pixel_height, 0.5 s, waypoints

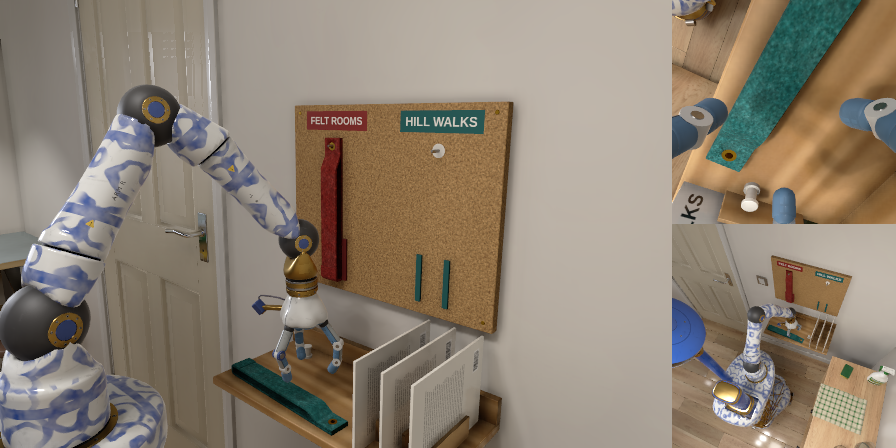R -55 470 891, 5 100 1, 69 -4 72, 82, tips 0 -49 146, 42 25 147, -43 25 146. Base. Camera 554, 0 21 98, 100 0 0

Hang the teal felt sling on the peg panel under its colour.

R304396018498502506501t500500500i500500500m500500500 B500500500
